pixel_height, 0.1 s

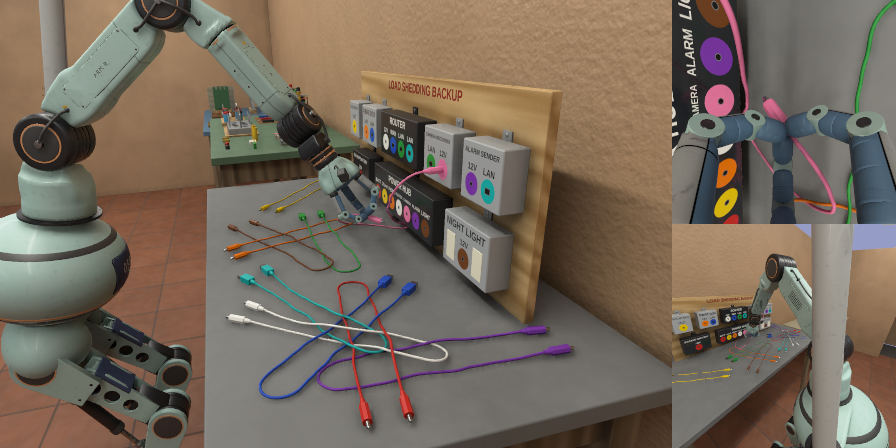R 59 354 969, 57 81 -14, -77 59 25, 2, tips 0 -6 130, 10 4 132, -9 4 133. Base. Camera 424, -1 35 93, 100 4 0

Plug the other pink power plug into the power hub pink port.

R371215074500475496498t500504498i489495492m511495492 B500500500
